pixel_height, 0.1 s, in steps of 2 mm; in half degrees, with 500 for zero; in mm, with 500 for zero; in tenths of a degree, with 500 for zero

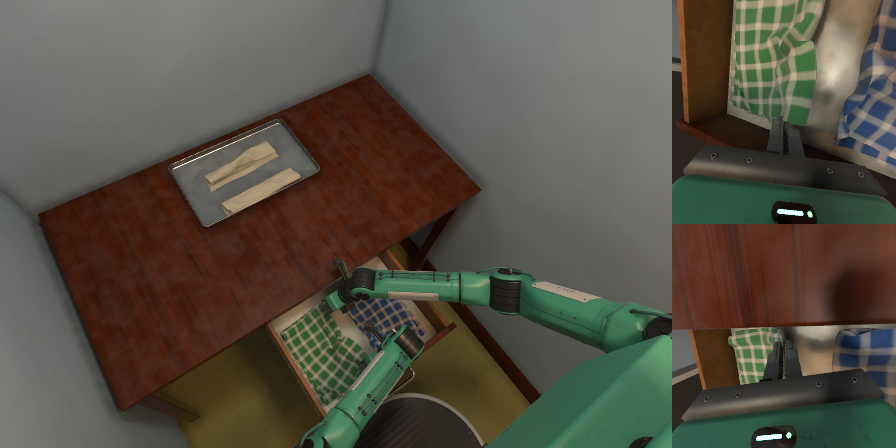R 77 1254 409, -46 89 -4, 70 39 60, 5. L 194 1254 229, -38 91 -13, 74 39 55, 3. Base. Camera 1996, 8 87 49, 100 -9 0

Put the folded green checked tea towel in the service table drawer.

R325305369500500501499 L364366369500500500497 B500500500
